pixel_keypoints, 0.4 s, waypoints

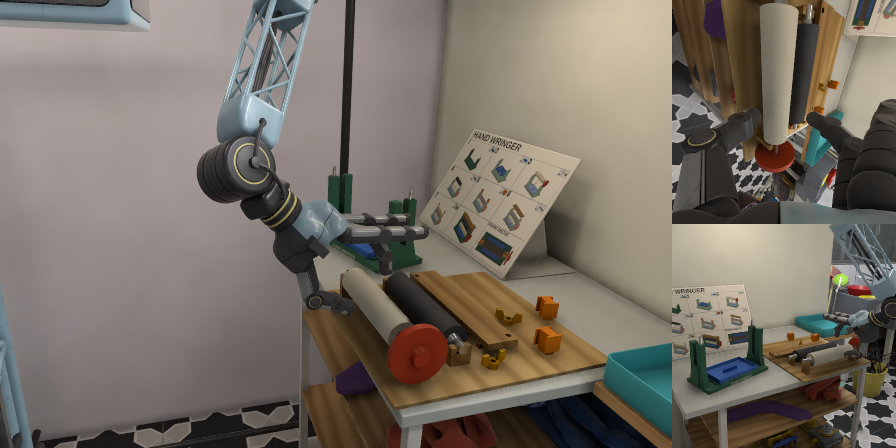R 43 96 817, 64 61 46, 69 -72 0, 62, tips 0 -44 176, 30 122 159, 0 42 178, -30 122 159. Camera 471, 3 -94 -33

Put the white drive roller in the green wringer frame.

R493561535522652531558595531t500500500i500503497m500500500r500503497
